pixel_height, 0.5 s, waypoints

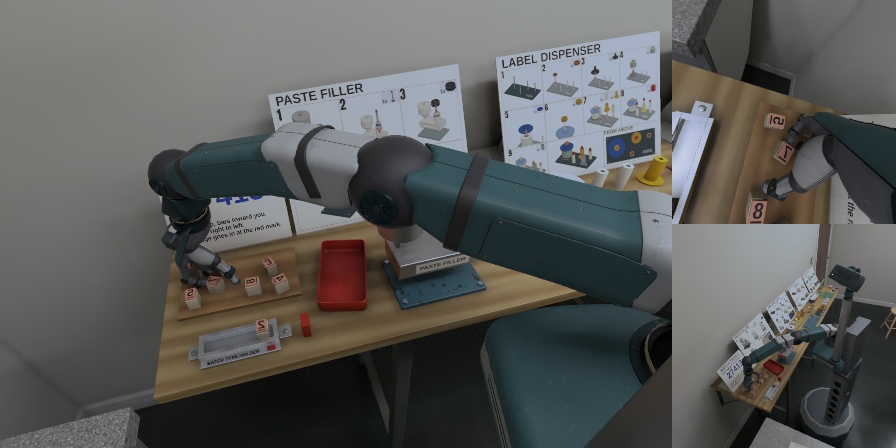R -256 547 474, 52 84 -15, -80 54 25, 27, tips 14 16 126, 23 76 99, 6 40 64. Camera 576, -5 66 75, 100 7 0

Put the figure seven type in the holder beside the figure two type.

R221281030500500500473t501525498i500500500m500500500
